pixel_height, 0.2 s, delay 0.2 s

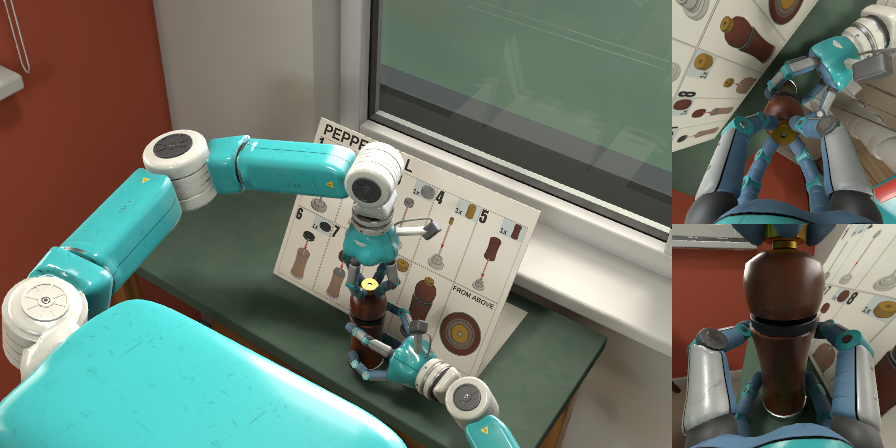R 53 1049 921, -69 7 72, 54 71 45, 75, tips 0 -47 123, 44 0 123, 0 41 123, -43 0 123. L 52 941 923, -1 100 1, 76 1 -65, 21, tips 0 17 123, 17 0 123, 0 -17 122, -16 0 123. Camera 1121, 0 66 75, 100 0 0

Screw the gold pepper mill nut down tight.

R367332072500500500485t500507499i482505497m499481496r518505497 L369284179500609500485t500490495i483499491m500512494r516499491
